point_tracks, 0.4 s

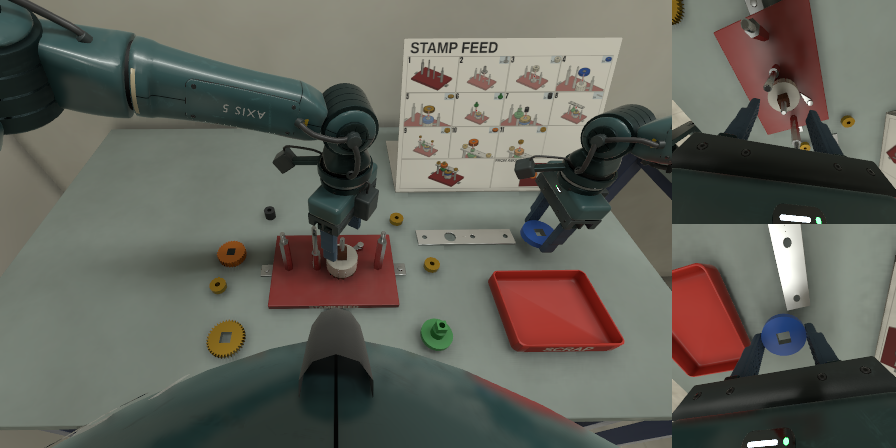R 371 14 587, -1 65 76, -1 -76 65, 56. L 11 20 517, 0 65 76, 52 -65 56, 66. Base. Head 0 50. Camera 510, 0 -64 -77
0: (577.7, 181.3, 0.495)
1: (548.9, 247.8, 0.562)
2: (531.0, 215.0, 0.612)
10: (343.5, 179.1, 0.426)
11: (354.8, 218.4, 0.541)
12: (327.8, 254.5, 0.493)
base: (0.000, 0.000, 0.000)
head: (0.000, 0.871)

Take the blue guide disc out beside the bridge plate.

0: (595.6, 188.0, 0.515)
1: (564.9, 249.3, 0.585)
2: (548.6, 221.4, 0.628)
10: (342.9, 179.2, 0.426)
11: (354.5, 218.4, 0.541)
12: (327.2, 254.5, 0.493)
